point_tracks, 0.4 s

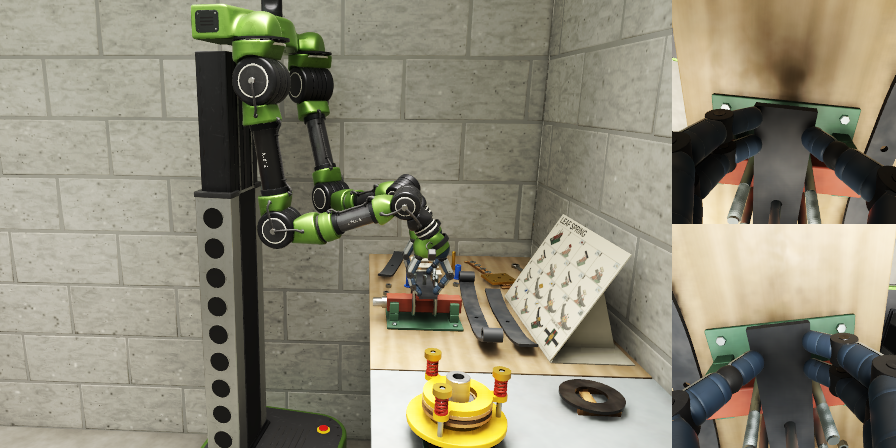R 234 168 1383, -5 97 23, -100 -6 5, 28, tips 0 -23 143, 12 22 146, -12 21 146. L 244 131 1536, -5 97 23, 100 6 -5, 28, tips 0 21 142, 12 -24 145, -12 -23 146. Base. Camera 1435, 1 -97 -23
0: (430.6, 243.4, 1.355)
1: (435.6, 289.1, 1.382)
2: (416.9, 287.8, 1.384)
3: (0.000, -0.023, 0.143)
4: (0.012, 0.022, 0.146)
5: (-0.012, 0.021, 0.146)
10: (424.6, 228.3, 1.508)
11: (429.3, 269.7, 1.534)
12: (412.4, 268.6, 1.537)
13: (0.000, 0.021, 0.142)
14: (0.012, -0.024, 0.145)
15: (-0.012, -0.023, 0.146)
base: (0.000, 0.000, 0.000)

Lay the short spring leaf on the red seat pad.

0: (430.8, 251.1, 1.360)
1: (432.4, 296.4, 1.387)
2: (419.4, 295.3, 1.388)
3: (0.000, 0.010, 0.126)
4: (0.012, -0.007, 0.133)
5: (-0.012, -0.007, 0.133)
10: (424.6, 235.1, 1.514)
11: (426.2, 276.2, 1.541)
12: (414.6, 275.3, 1.542)
13: (0.000, -0.010, 0.125)
14: (0.012, 0.003, 0.134)
15: (-0.012, 0.005, 0.134)
